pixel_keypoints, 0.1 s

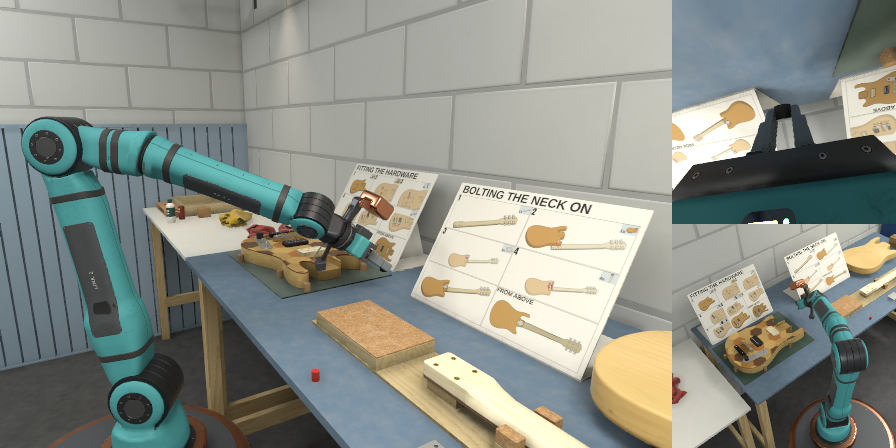R 113 97 1075, 74 52 43, -39 -20 90, 21. Camera 405, 0 -98 -22

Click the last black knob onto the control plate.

R491501525528539540524536522
